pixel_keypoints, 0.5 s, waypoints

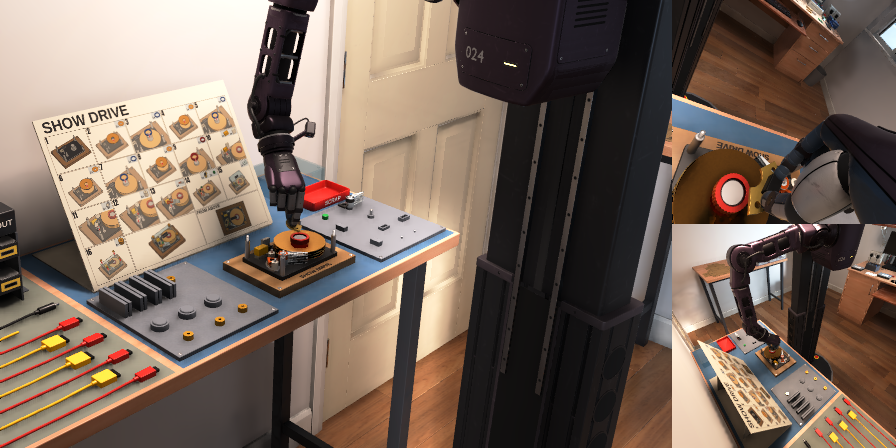R -79 -12 1601, -4 91 42, 36 41 -84, 6, tips 14 27 104, 13 52 105, 5 38 52, -8 35 47, -18 35 43. Base. Camera 754, 6 -91 -41

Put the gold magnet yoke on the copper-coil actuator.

R435427475434518474435526476t501511497i501490497m500500500r500499501l500500500 B500500500
